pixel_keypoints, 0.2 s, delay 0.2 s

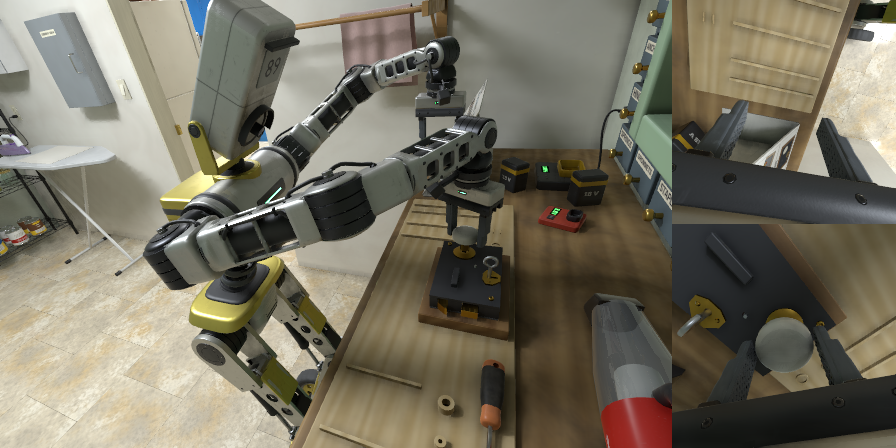R 267 21 707, 14 84 52, -62 -33 71, 58. L 264 -206 879, 14 84 52, -91 -10 40, 70. Base. Camera 539, -14 -84 -52

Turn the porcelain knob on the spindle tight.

R632436501647511538609518465 L603305500 B500500500
